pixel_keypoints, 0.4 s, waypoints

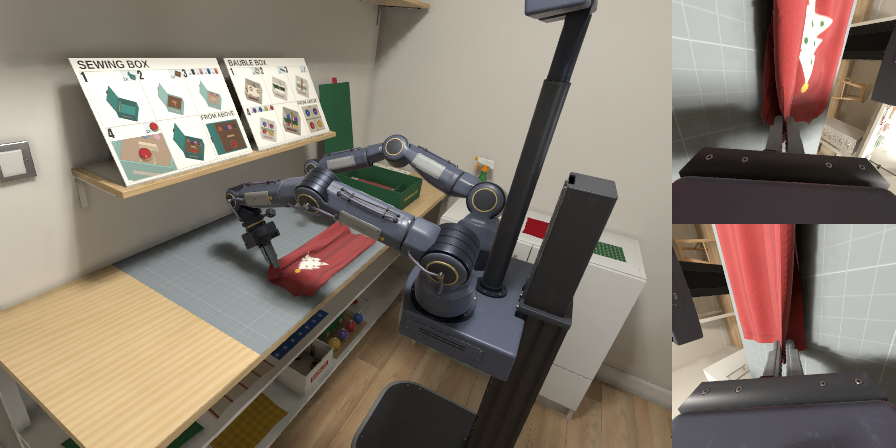R 17 -7 1449, 42 90 9, -73 28 62, 6. L -184 120 1156, 42 90 9, 73 -28 -62, 4. Base. Camera 684, 9 -89 -45

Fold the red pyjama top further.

R496444483512486484504489489 L426494478444548485440550481
